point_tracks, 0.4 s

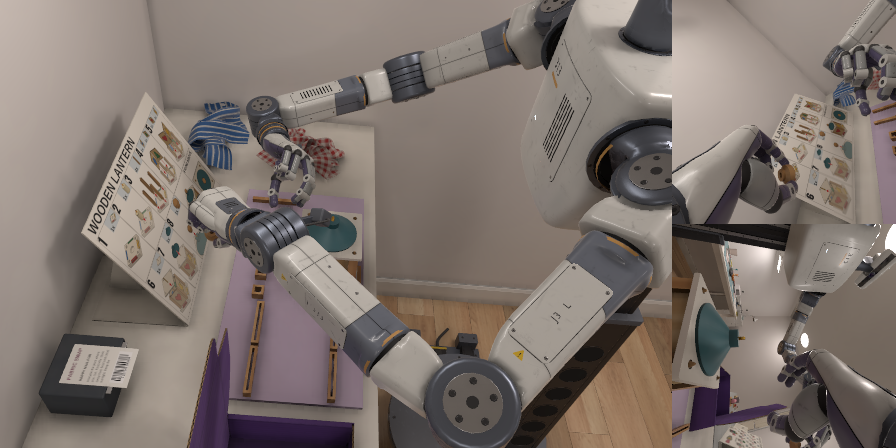R -93 -46 1073, -19 91 -37, 81 -6 -58, 42, tips 15 18 124, 23 75 125, 6 75 125, -10 40 66, -21 39 59. L -202 11 937, -44 43 79, 45 86 -22, 11, tips 15 -27 124, 15 -63 125, 7 -44 68, -9 -40 60, -20 -38 54. Base. Camera 997, 8 -69 -72
0: (299.2, 144.1, 1.118)
1: (273.2, 200.1, 1.091)
2: (298.4, 197.2, 1.055)
3: (0.015, 0.018, 0.124)
4: (0.023, 0.075, 0.125)
5: (0.006, 0.075, 0.125)
6: (-0.010, 0.040, 0.066)
7: (-0.021, 0.039, 0.059)
10: (234.7, 195.5, 0.843)
11: (216.5, 238.0, 0.934)
12: (208.9, 221.7, 0.941)
13: (0.015, -0.027, 0.124)
14: (0.015, -0.063, 0.125)
15: (0.007, -0.044, 0.068)
16: (-0.009, -0.040, 0.060)
17: (-0.020, -0.038, 0.054)
base: (0.000, 0.000, 0.000)

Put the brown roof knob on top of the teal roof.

0: (299.2, 144.2, 1.118)
1: (273.1, 200.2, 1.091)
2: (298.4, 197.3, 1.055)
5: (0.006, 0.076, 0.125)
7: (-0.021, 0.039, 0.060)
10: (252.7, 213.1, 0.821)
11: (246.0, 210.8, 0.938)
12: (239.1, 200.7, 0.933)
13: (0.017, -0.043, 0.119)
14: (0.018, -0.047, 0.119)
15: (0.006, -0.044, 0.068)
16: (-0.010, -0.040, 0.059)
